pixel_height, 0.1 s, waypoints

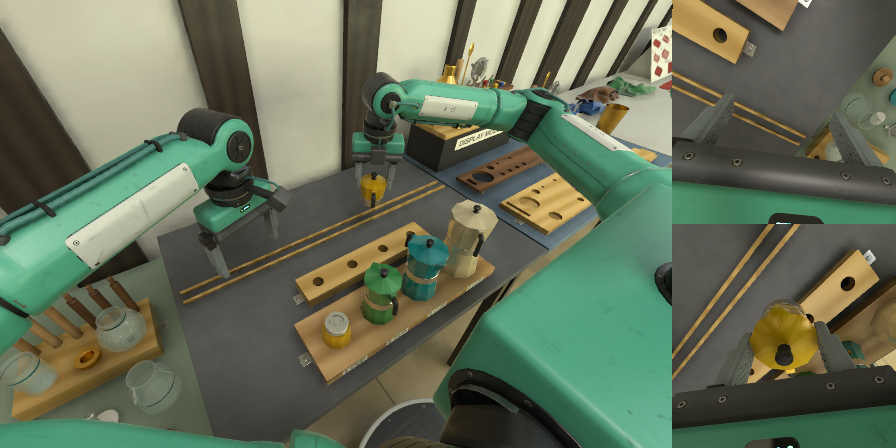R 91 420 608, -1 100 0, 100 1 -6, 63. L -153 391 359, 1 100 -1, -61 0 -80, 102. Base. Camera 619, 0 68 74, 100 0 0

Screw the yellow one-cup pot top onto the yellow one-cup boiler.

R363201219500471500490 L203267201500471501500 B500500500
